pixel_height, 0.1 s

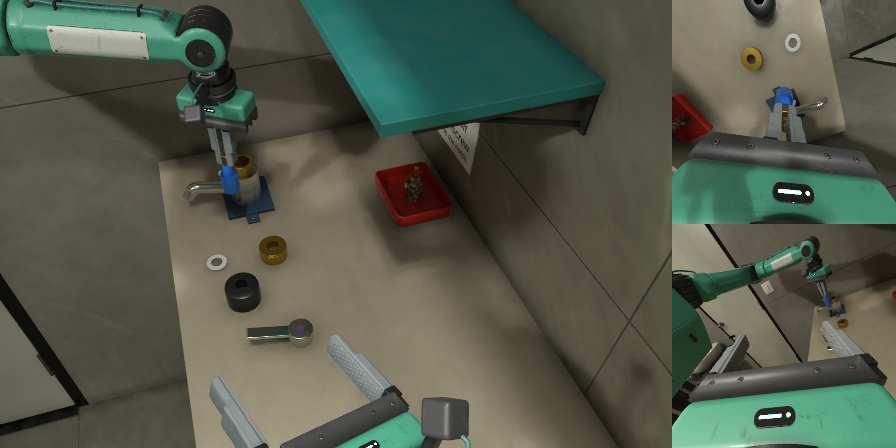R -50 442 254, -58 7 81, 78 33 54, 110. L -189 597 740, -1 100 0, -95 0 30, 8. Base. Camera 773, -1 72 70, 100 1 0

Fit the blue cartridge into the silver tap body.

R285370331500500500500 L223135186501460500493 B500500500
